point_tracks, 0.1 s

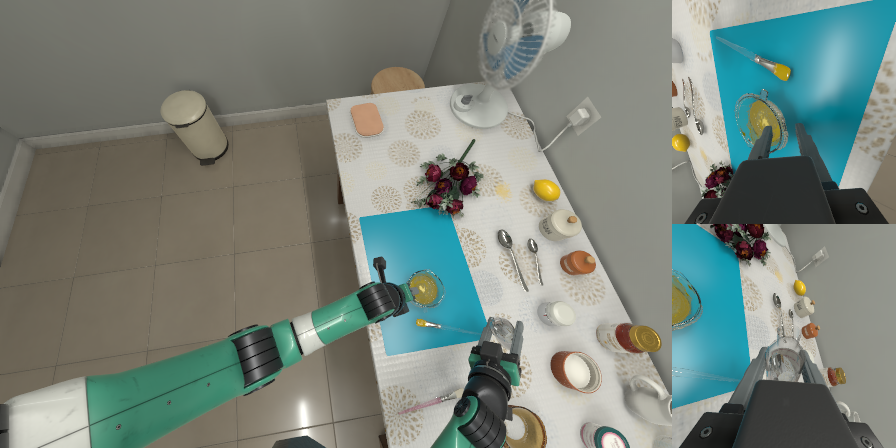R 383 229 607, 61 -41 68, 71 -9 -70, 44. L 194 189 725, 49 16 86, -81 44 38, 34. Base. Camera 781, 0 -36 -93
0: (493.0, 365.1, 0.525)
1: (488.4, 321.9, 0.629)
2: (520.8, 326.7, 0.585)
10: (393.2, 296.2, 0.622)
11: (397.8, 296.0, 0.736)
12: (415.9, 289.4, 0.715)
base: (0.000, 0.000, 0.000)

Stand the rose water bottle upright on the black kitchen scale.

0: (509.8, 388.9, 0.506)
1: (509.7, 343.0, 0.602)
2: (539.5, 353.9, 0.565)
10: (390.2, 296.9, 0.609)
11: (397.6, 295.8, 0.721)
12: (415.8, 289.0, 0.698)
